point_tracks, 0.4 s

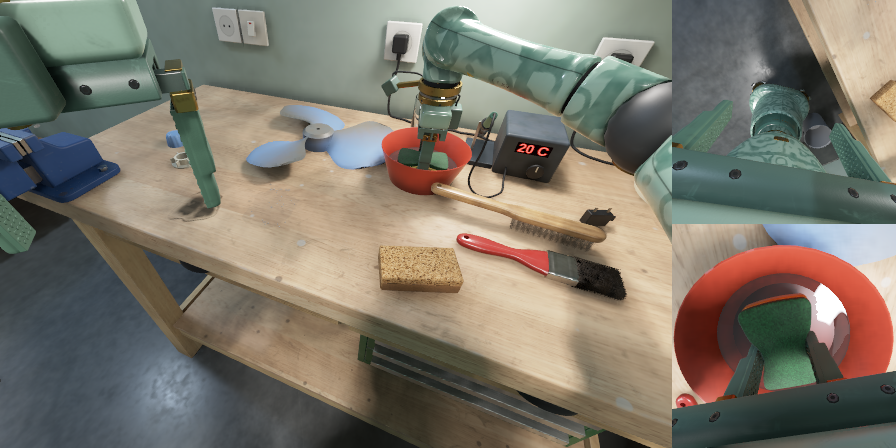R 174 -126 605, 0 73 68, 22 -67 71, 46. L -151 -12 209, 0 73 68, 93 -26 28, 110. Camera 360, 0 -73 -68
0: (435.6, 99.4, 0.522)
1: (421.8, 168.7, 0.581)
2: (422.3, 151.6, 0.628)
10: (-24.6, -13.1, 0.127)
11: (213.9, 185.2, 0.227)
12: (0.8, 231.2, 0.191)

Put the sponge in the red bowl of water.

0: (434.9, 103.1, 0.527)
1: (421.2, 171.3, 0.586)
2: (421.8, 154.5, 0.632)
10: (-24.9, -13.1, 0.127)
11: (213.8, 185.4, 0.227)
12: (0.6, 231.4, 0.191)
